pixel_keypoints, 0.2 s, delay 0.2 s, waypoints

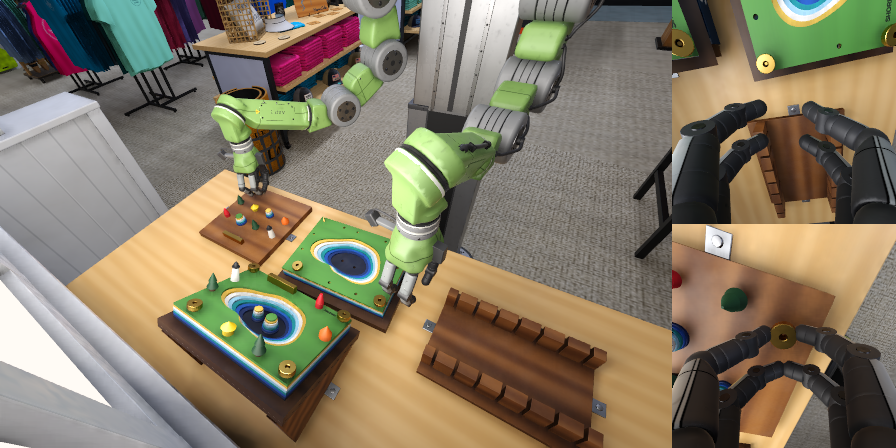R -245 -108 951, 10 70 71, 24 -71 66, 18, tips 18 -17 145, 18 17 145, -18 5 141, -18 -6 141. L 134 106 543, 11 69 71, 67 -58 46, 31, tips 18 24 146, 18 -24 147, -18 -23 147, -18 24 147. Base. Camera 622, -10 -70 -71

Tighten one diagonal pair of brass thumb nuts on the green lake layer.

R413381447425437455426430449t500502500i500496500m500507504r500493504 L552542584554586573546615569t500500500i500500500m500500500r500500500 B500500500
